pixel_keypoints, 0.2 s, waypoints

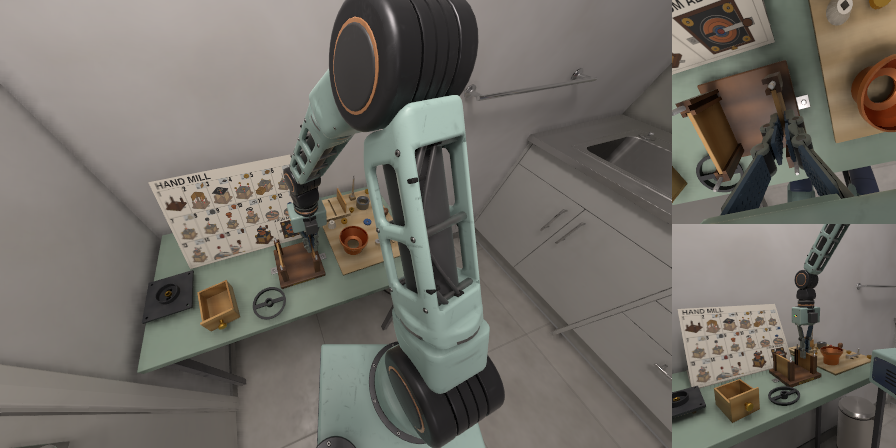R -80 72 731, -1 64 77, 94 -25 22, 5. Base. Camera 690, 0 -64 -77

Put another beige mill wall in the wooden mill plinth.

R471496500469534498480529502 B500500500
